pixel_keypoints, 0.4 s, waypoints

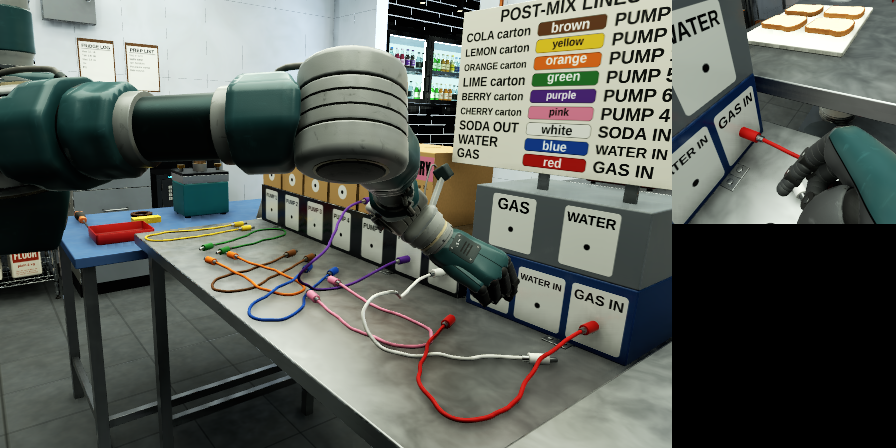R 255 107 777, 42 66 62, 72 17 -67, 13, tips 14 27 124, 15 68 126, 6 43 70, -10 40 62, -21 39 58. Base. Camera 1195, 3 -97 -23

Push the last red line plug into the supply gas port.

R597541559600600561621608564t500500500i500500500m500500503r500500503l500500501
